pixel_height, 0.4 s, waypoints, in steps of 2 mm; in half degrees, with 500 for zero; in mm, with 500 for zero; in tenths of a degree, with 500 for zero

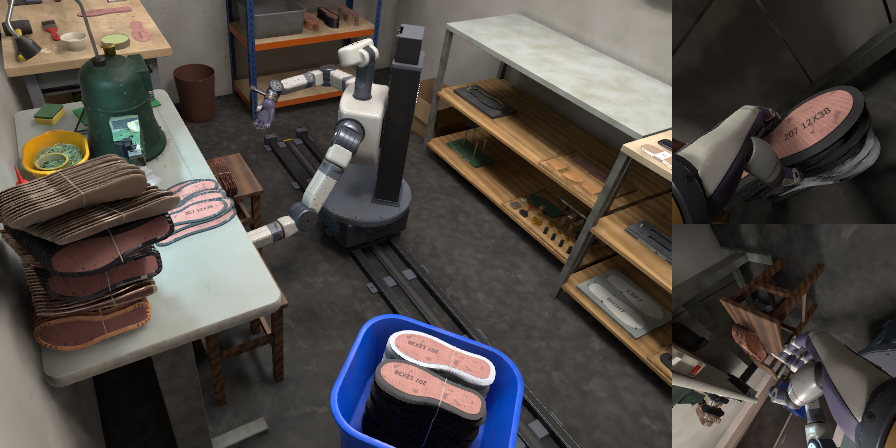R -287 1167 2068, -16 -31 -94, -17 94 -28, 47, tips 15 16 124, 21 78 125, 4 78 125, -13 78 122, -28 80 110. L -470 1525 1357, -25 96 -13, 85 28 44, 82, tips 16 -4 125, 20 -106 123, 4 -95 126, -13 -94 122, -28 -100 105. Base. Camera 1706, 4 65 76, 100 -6 0

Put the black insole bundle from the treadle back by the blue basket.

R256116270500500500499t500500500i500500500r500500500l500500500 L190283101500500500485t500468496i500513503m501512499r500499500l500500500 B500500500
